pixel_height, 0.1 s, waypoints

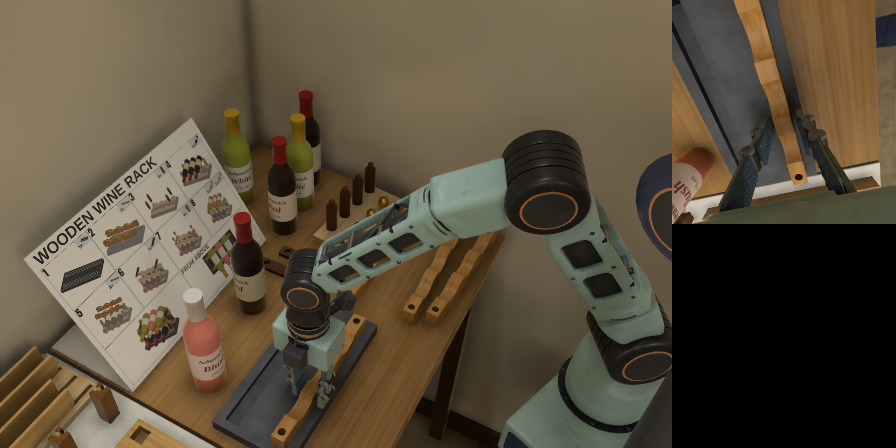R -38 1022 635, -1 100 0, 87 0 -49, 36. Base. Camera 1070, 0 71 71, 100 0 0

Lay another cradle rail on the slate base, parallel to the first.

R309382067501500499500 B500500500
